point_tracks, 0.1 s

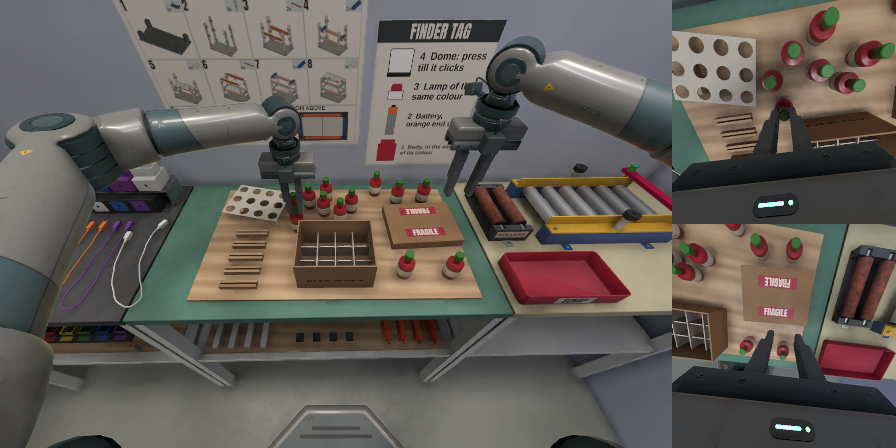R 288 -80 605, 0 67 74, 100 0 0, 38. L -115 -47 725, 0 67 75, 100 0 1, 19. Base. Head 0 48. Camera 608, 0 -67 -74
0: (478.7, 142.7, 0.516)
1: (445.4, 188.8, 0.605)
2: (469.9, 188.7, 0.605)
10: (288.3, 171.7, 0.635)
11: (301.0, 206.4, 0.725)
12: (287.0, 206.5, 0.725)
base: (0.000, 0.000, 0.000)
head: (0.000, 0.833)

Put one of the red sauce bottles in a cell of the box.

0: (478.6, 142.6, 0.516)
1: (445.4, 188.8, 0.605)
2: (469.8, 188.7, 0.605)
10: (287.7, 166.6, 0.624)
11: (299.6, 202.5, 0.714)
12: (287.6, 202.6, 0.714)
